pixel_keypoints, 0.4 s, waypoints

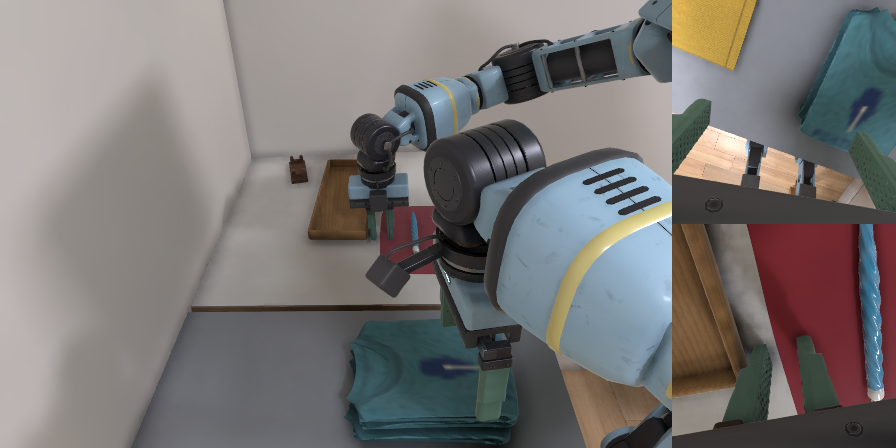R 91 17 1118, 10 83 55, 99 -4 -12, 22. L 130 131 553, 7 83 56, -11 -55 83, 110. Base. Camera 656, -8 -83 -56

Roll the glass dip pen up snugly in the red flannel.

R541437503540515502550515504 L636554502611630502650777502 B500500500
